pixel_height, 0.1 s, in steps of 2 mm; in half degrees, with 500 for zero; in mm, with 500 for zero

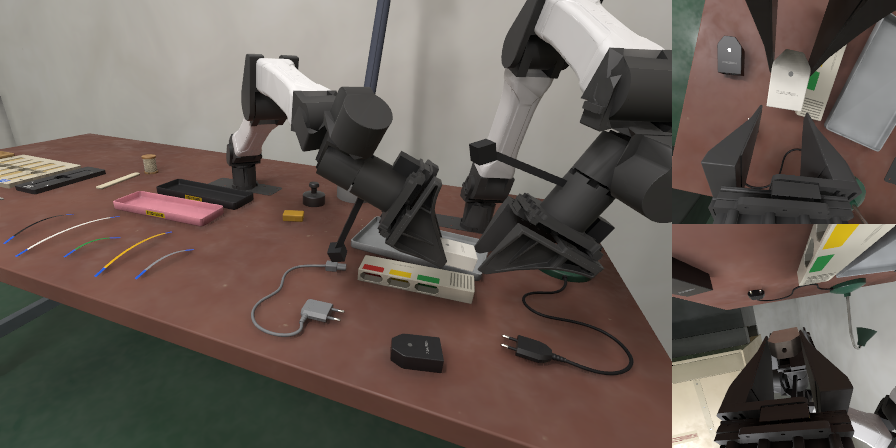R 145 238 437, 89 43 -18, 20 1 98, 39. L 206 233 426, -40 91 8, 22 1 97, 54. Camera 1135, 2 42 91, 100 -4 0

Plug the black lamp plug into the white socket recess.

R435252449500500500490 L508264449500506500500
